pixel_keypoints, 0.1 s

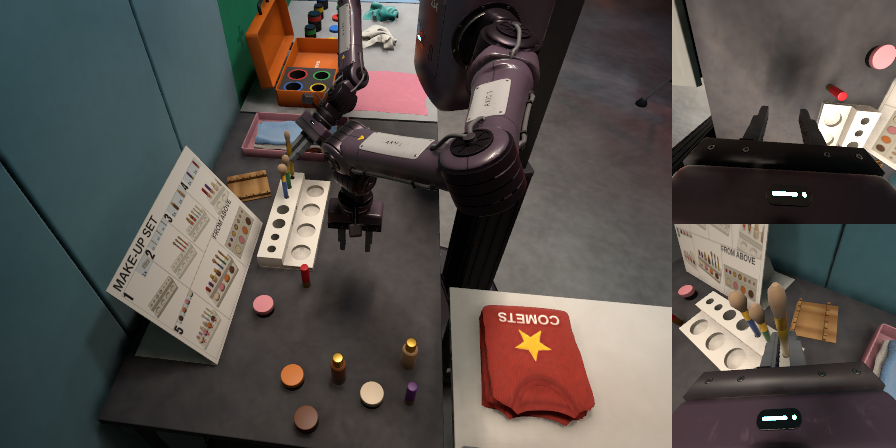R -124 -192 1308, -68 72 14, -53 -61 58, 12. L 43 46 1038, 3 67 74, -99 -7 10, 44. Base. Camera 963, -3 -67 -74

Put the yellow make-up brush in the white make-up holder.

R483348500457400502452393499 L518473500 B500500500
